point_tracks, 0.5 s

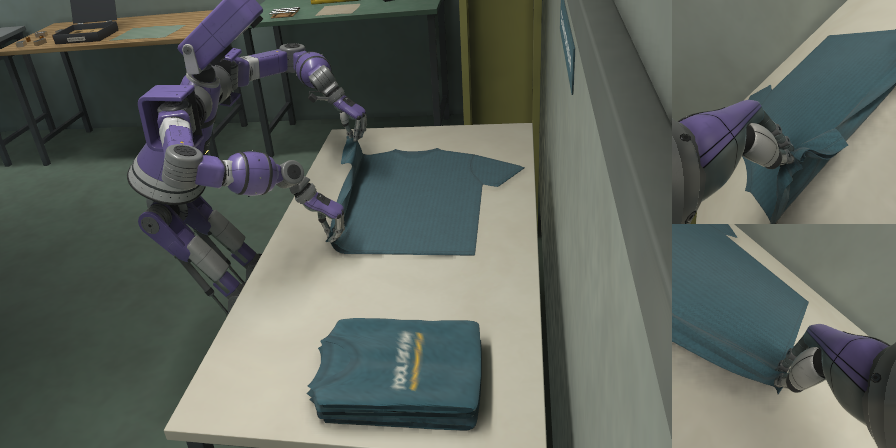R -9 29 1979, 8 86 50, 97 4 -23, 0, tips 15 38 125, 22 51 126, 2 49 125, -12 47 122. L 63 -293 2344, 12 86 50, -88 -14 45, 0, tips 16 -37 125, 22 -50 126, 8 -51 126, -12 -47 122. Base. Camera 1858, -13 -86 -50
0: (328.1, 196.2, 1.919)
1: (328.4, 233.2, 1.981)
2: (335.2, 233.5, 1.977)
3: (0.015, 0.038, 0.125)
4: (0.022, 0.051, 0.126)
5: (0.002, 0.049, 0.125)
6: (-0.012, 0.047, 0.122)
10: (349.8, 102.5, 2.284)
11: (351.2, 135.9, 2.348)
12: (356.5, 136.4, 2.339)
13: (0.016, -0.037, 0.125)
14: (0.022, -0.050, 0.126)
15: (0.008, -0.051, 0.126)
16: (-0.012, -0.047, 0.122)
base: (0.000, 0.000, 0.000)

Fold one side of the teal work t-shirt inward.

0: (337.8, 196.5, 1.908)
1: (334.3, 233.2, 1.972)
2: (341.2, 234.0, 1.968)
3: (0.020, 0.079, 0.103)
4: (0.018, 0.026, 0.113)
5: (0.005, 0.038, 0.119)
10: (368.8, 98.3, 2.263)
11: (369.6, 132.2, 2.326)
12: (375.3, 132.5, 2.319)
13: (0.020, -0.079, 0.103)
14: (0.018, -0.027, 0.114)
15: (0.005, -0.038, 0.120)
